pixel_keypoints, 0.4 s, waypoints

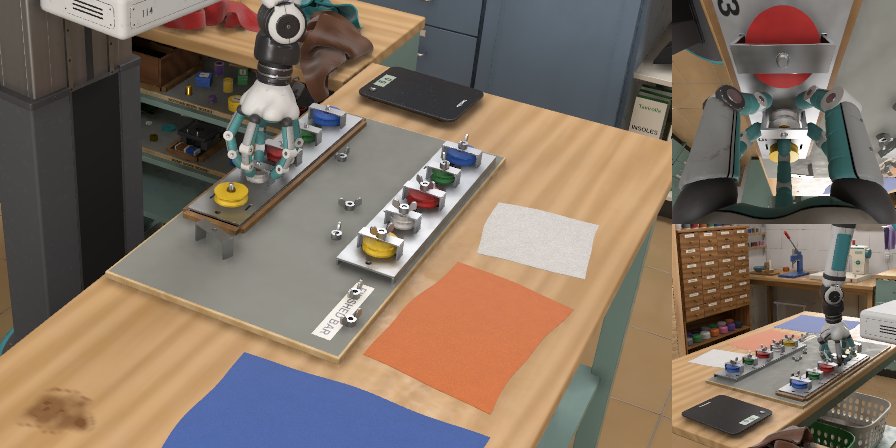R -129 -103 1934, -16 92 36, 17 38 -91, 55, tips 0 -36 147, 33 -11 146, 21 29 146, -21 29 146, -33 -11 146. Camera 997, 7 -85 -53

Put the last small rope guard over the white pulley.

R434310500423400499427420501t500492500i508497500m491497494r494508500l506508494
